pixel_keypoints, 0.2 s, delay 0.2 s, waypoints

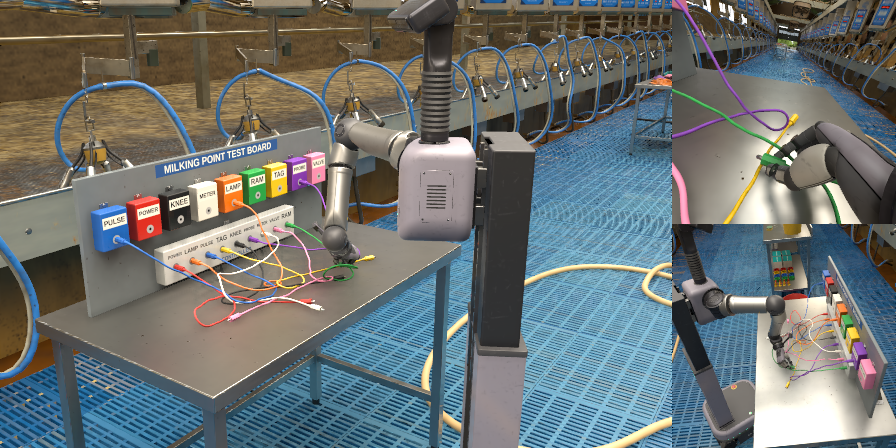R 12 118 2007, -34 59 73, 83 -17 52, 2, tips 14 29 104, 14 50 106, 5 37 55, -8 34 49. Base. Camera 1530, 0 -95 -30

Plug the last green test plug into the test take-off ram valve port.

R517510496501545497505544495t500512496i502486495m500500498r500501498 B500500500
